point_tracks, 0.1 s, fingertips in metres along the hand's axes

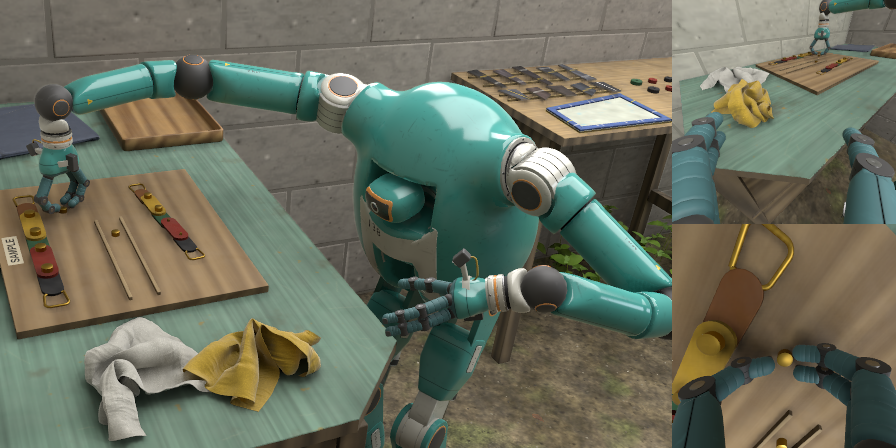R -574 -32 1691, -9 88 47, 45 -38 81, 17, tips 0 -18 129, 12 16 131, -12 16 131. L 107 132 1345, -95 13 29, 22 -37 90, 126, tips 0 75 145, 12 -74 147, -12 -74 147. Base. Camera 850, 9 -88 -48
0: (57.3, 155.2, 1.635)
1: (55.1, 211.1, 1.676)
2: (67.9, 204.6, 1.706)
3 thumb: (0.000, -0.018, 0.129)
4 index: (0.012, 0.016, 0.131)
5 middle: (-0.012, 0.016, 0.131)
10: (470.8, 295.0, 1.311)
11: (405.3, 283.0, 1.411)
12: (392.1, 323.5, 1.279)
13 thumb: (0.000, 0.075, 0.145)
14 index: (0.012, -0.074, 0.147)
15 middle: (-0.012, -0.074, 0.147)
base: (0.000, 0.000, 0.000)

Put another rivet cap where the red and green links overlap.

0: (57.5, 157.9, 1.638)
1: (55.3, 213.6, 1.679)
2: (68.1, 207.1, 1.709)
3 thumb: (0.000, -0.017, 0.130)
4 index: (0.012, 0.016, 0.130)
10: (470.9, 295.1, 1.311)
11: (405.4, 283.0, 1.411)
12: (392.2, 323.6, 1.279)
